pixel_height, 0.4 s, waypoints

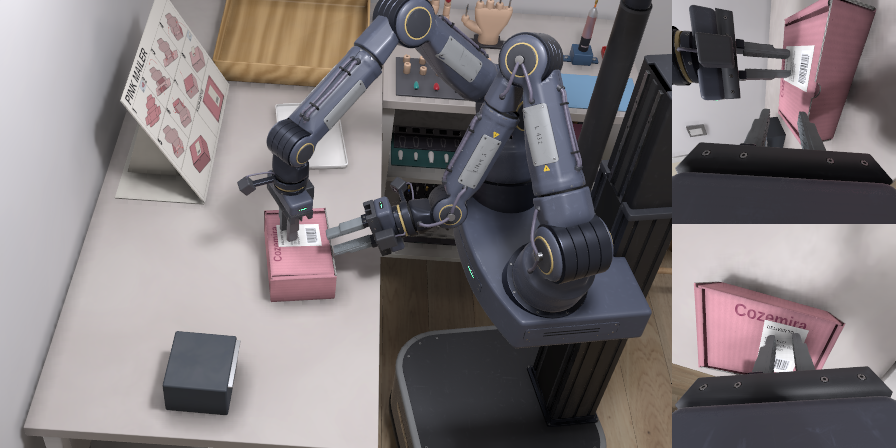R -23 1313 1295, 0 100 0, -45 0 89, 22. L 70 1290 1245, -93 36 -12, 36 93 4, 38. Base. Camera 1393, 4 71 71, 100 -5 0

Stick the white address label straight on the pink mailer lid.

R293232071 L333262136502500489502 B500500500
